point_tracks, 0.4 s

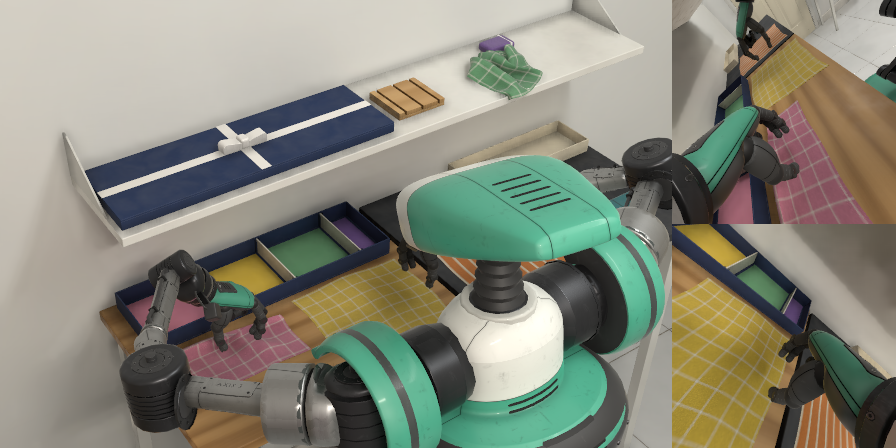R 163 95 1997, 0 80 60, -55 -50 66, 50, tips 15 14 125, 24 79 125, 6 79 126, -10 41 65, -21 39 59. L -175 207 1852, 1 80 60, -83 34 -44, 50, tips 15 -14 124, 24 -79 125, 7 -79 125, -10 -40 66, -22 -39 60. Base. Camera 2119, 0 -80 -60
0: (421.1, 222.5, 1.925)
1: (429.1, 281.1, 1.974)
2: (407.2, 262.0, 2.021)
3: (0.015, 0.014, 0.125)
4: (0.024, 0.079, 0.125)
5: (0.006, 0.079, 0.126)
6: (-0.010, 0.041, 0.065)
7: (-0.021, 0.039, 0.059)
10: (233.9, 286.5, 1.780)
11: (221.6, 344.5, 1.837)
12: (255.2, 329.4, 1.868)
13: (0.015, -0.014, 0.124)
14: (0.024, -0.079, 0.125)
15: (0.007, -0.079, 0.125)
16: (-0.010, -0.040, 0.066)
17: (-0.022, -0.039, 0.060)
base: (0.000, 0.000, 0.000)

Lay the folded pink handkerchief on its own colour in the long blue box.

0: (421.1, 222.6, 1.925)
1: (429.1, 281.2, 1.974)
2: (407.3, 262.2, 2.020)
10: (228.7, 300.4, 1.818)
11: (217.4, 356.6, 1.876)
12: (250.5, 341.3, 1.906)
17: (-0.021, -0.039, 0.060)
